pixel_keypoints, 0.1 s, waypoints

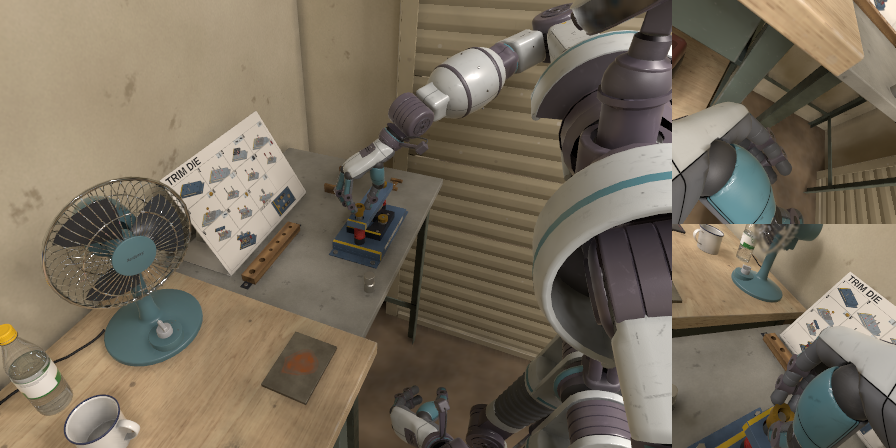R 62 -51 1154, -2 82 57, -99 8 -15, 18, tips 22 39 153, 34 77 155, 9 78 154. L 200 376 993, 48 -19 85, 82 -25 -52, 40, tips 21 -27 153, 30 -88 155, 6 -88 154. Base. Camera 1695, -4 -78 -62

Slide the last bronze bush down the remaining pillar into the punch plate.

R525408501527470501519470503t502518495i498491497m500493497 L571799500604751498576754501t499500500i500500500 B500500500
